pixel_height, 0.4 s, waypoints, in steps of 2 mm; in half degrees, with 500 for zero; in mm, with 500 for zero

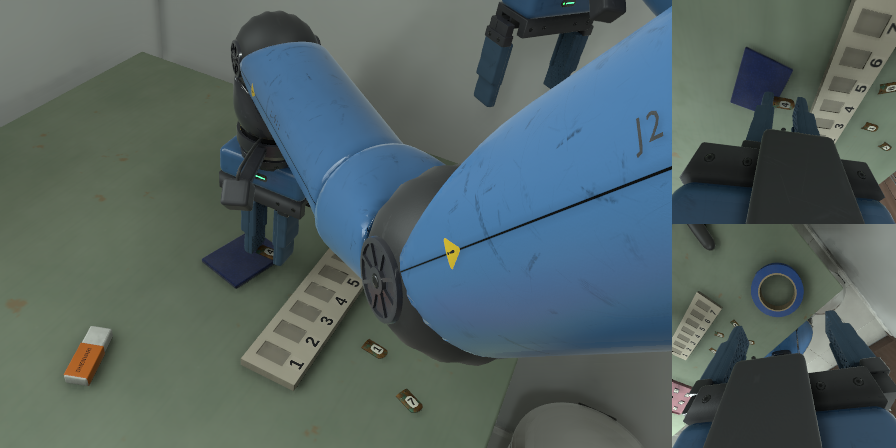R 250 335 665, 0 100 0, 90 0 44, 94. L -25 479 521, 0 100 0, 89 -1 -45, 26. Camera 1322, 7 65 76, 99 -10 0

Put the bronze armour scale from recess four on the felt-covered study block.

R521085493 L245245412500500501499
